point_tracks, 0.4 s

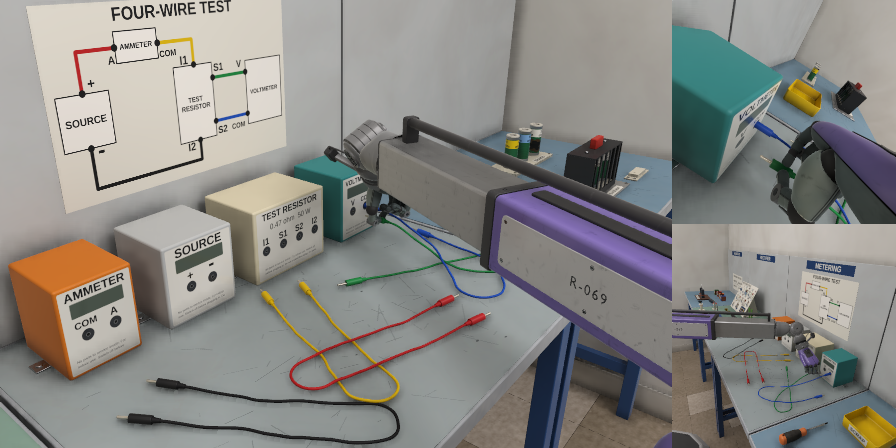R 88 0 1209, -13 86 49, 65 -30 70, 0, tips 18 38 105, 20 56 103, 7 32 69, -8 28 64, -17 31 56. Base. Camera 532, 0 -92 -40
0: (390.3, 168.2, 1.149)
1: (376.6, 224.6, 1.202)
2: (382.6, 221.5, 1.216)
3: (0.018, 0.038, 0.105)
4: (0.020, 0.056, 0.103)
5: (0.007, 0.032, 0.069)
6: (-0.008, 0.028, 0.064)
7: (-0.017, 0.031, 0.056)
base: (0.000, 0.000, 0.000)

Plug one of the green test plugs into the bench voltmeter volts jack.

0: (379.7, 165.5, 1.162)
1: (366.7, 221.3, 1.216)
2: (373.1, 218.4, 1.229)
3: (0.021, 0.061, 0.084)
4: (0.024, 0.035, 0.086)
5: (0.007, 0.032, 0.070)
6: (-0.008, 0.028, 0.063)
7: (-0.017, 0.031, 0.057)
